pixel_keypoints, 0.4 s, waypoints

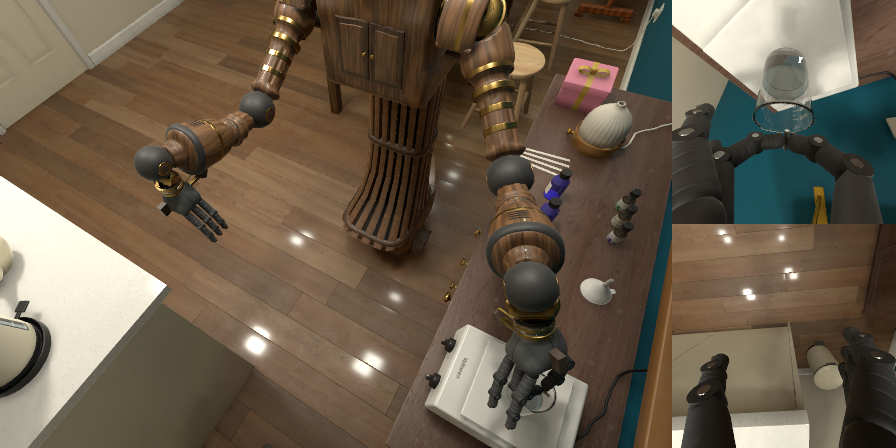R -376 -11 995, 9 52 85, 85 40 -34, 126, tips 0 -75 145, 23 74 147, 0 74 147, -23 74 147. L 364 296 648, 30 87 40, 92 -38 13, 1, tips 0 12 129, 23 -83 143, 0 -7 131, -23 -82 143. Camera 1750, -9 -52 -85

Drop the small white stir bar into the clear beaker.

R342454500 L697673500711741501694753499t500506500i500495497m500492500r500494497
